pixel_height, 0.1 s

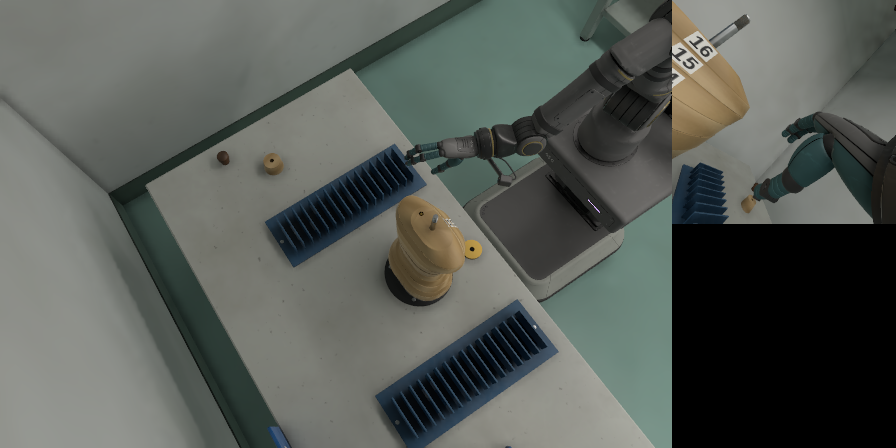R 122 1013 516, -72 70 -7, -69 -72 -5, 72, tips 13 -3 104, 18 81 105, 4 82 106. Base. Camera 1302, -6 93 36, 100 6 0

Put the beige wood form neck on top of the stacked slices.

R412167255502505479501t500500500i500500500m500500500 B500500500
